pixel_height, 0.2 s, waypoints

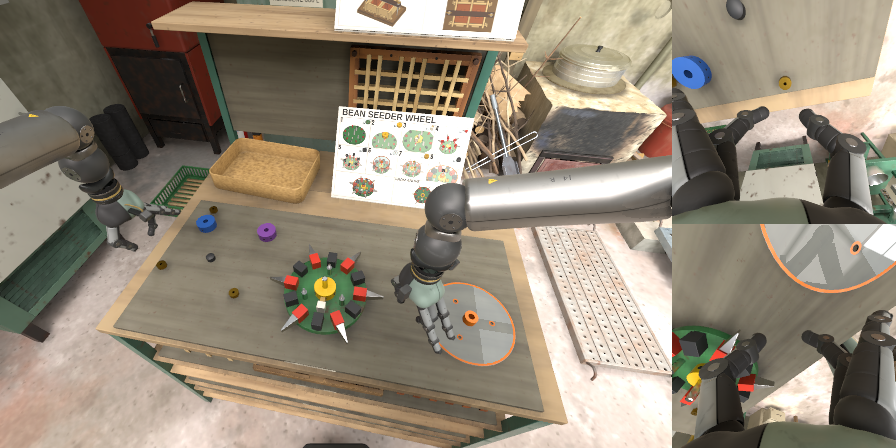R 170 633 310, 0 100 -1, 57 -1 -82, 41, tips 0 -30 145, 23 95 136, 0 29 147, -23 99 133. L -493 591 480, -1 100 1, -44 0 -90, 35, tips 0 27 145, 23 -103 129, 0 -25 147, -23 -99 133. Base. Head 0 48. Camera 731, 0 75 67, 100 0 0

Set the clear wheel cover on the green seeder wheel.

R437307094500528499501t500500500i500504496m500500500r500502498 L141237141500500500501t500500500i500500500m500500500r500496496 B500500500
